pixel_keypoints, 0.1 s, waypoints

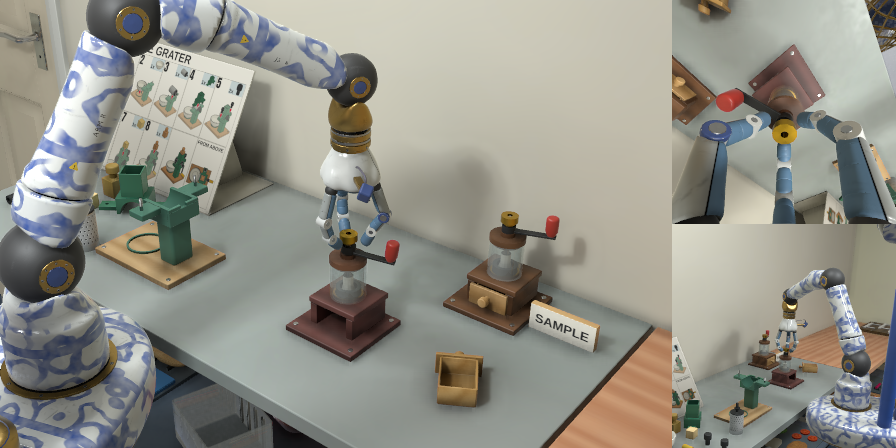R 21 16 1399, 0 88 48, -96 -14 25, 35, tips 0 -26 147, 22 13 147, -22 13 147. Base. Camera 1708, 0 -88 -47

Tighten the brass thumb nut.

R513409500527517500496510499t500503500i497498500m503498500
